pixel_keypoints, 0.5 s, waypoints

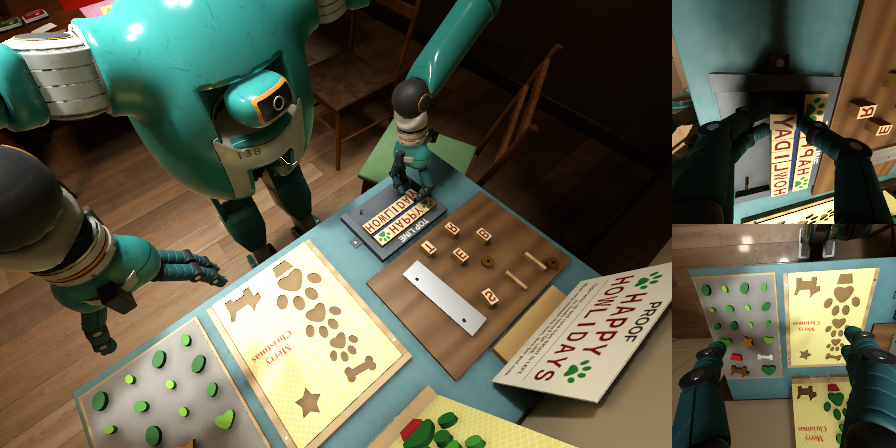R -222 107 411, 3 53 85, 78 -54 31, 126, tips 0 -75 146, 12 74 147, -12 74 147. L 185 -78 774, 18 69 71, 60 49 -63, 28, tips 0 23 146, 12 -22 147, -12 -22 147. Base. Camera 664, -3 -53 -85

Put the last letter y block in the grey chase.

R268565500 L577389491587460486568443498t500506500i500493499m500492500 B500500500
